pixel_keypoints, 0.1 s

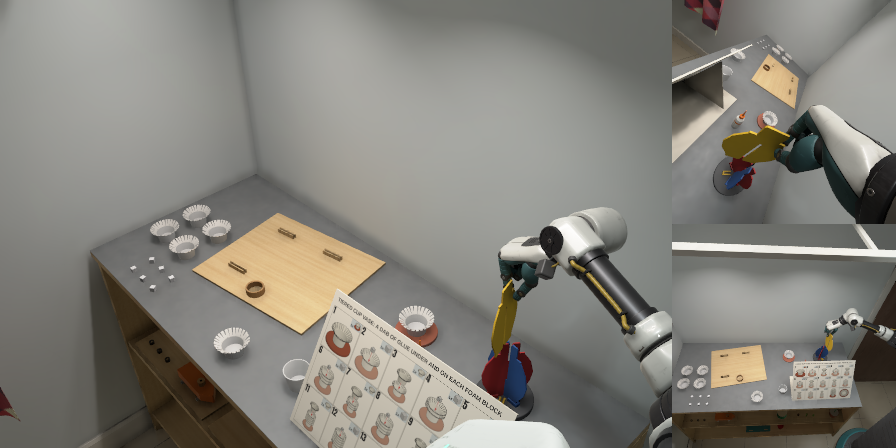R 320 122 1206, 1 77 64, -69 -46 56, 0, tips 15 38 124, 18 51 125, 6 44 69, -9 40 62, -20 38 55. Base. Camera 1117, -6 -81 -58

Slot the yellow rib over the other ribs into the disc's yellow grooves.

R686524500t501509497i501490497m500500500r500500500l501500500 B476473524
